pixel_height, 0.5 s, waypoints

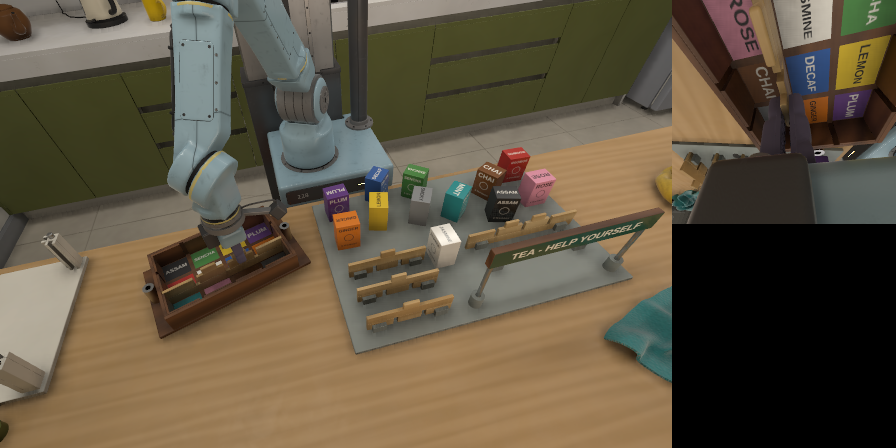R -211 499 404, 1 100 0, -52 0 85, 5. Base. Camera 555, -4 72 69, 100 6 0

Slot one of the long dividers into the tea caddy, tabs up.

R238254056501501501515 B500499500
